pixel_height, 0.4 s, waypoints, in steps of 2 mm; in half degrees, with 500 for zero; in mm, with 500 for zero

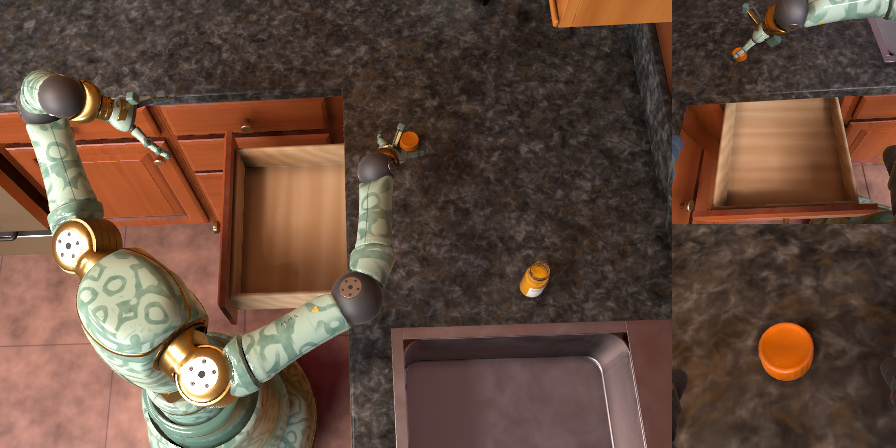R 51 1356 734, 32 66 68, 91 0 -42, 83, tips 0 -49 97, 0 47 97. L -341 1081 629, 80 60 2, -5 10 -99, 83, tips 0 50 96, 0 -49 97. Camera 2330, -6 92 38, 100 6 0

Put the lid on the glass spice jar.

R405139481500500500473t500516500i500487500 L167125625500500500500
